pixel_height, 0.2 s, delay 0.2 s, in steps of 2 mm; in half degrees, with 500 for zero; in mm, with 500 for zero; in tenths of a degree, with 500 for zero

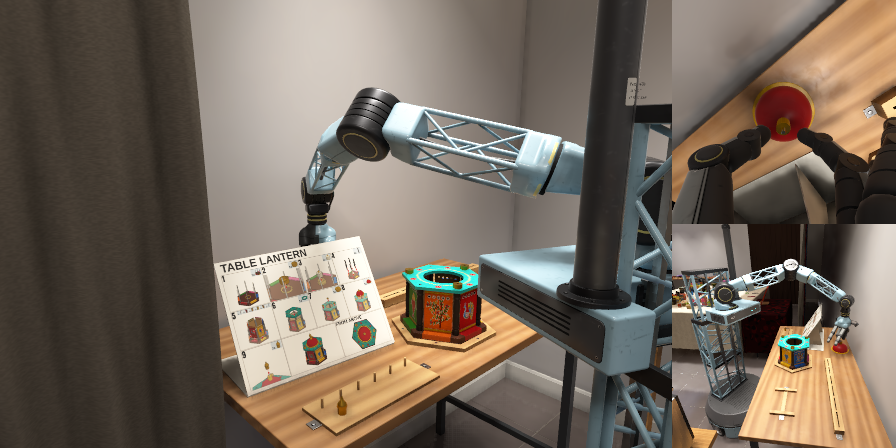R -63 473 1388, 0 100 0, 100 0 -1, 35, tips 0 -30 176, 30 124 157, 0 28 178, -30 125 157. Base. Camera 1377, 0 21 98, 100 2 0

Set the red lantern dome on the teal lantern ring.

R318285440500500500479t500512500i500500500m500487500r500500500 B500500500
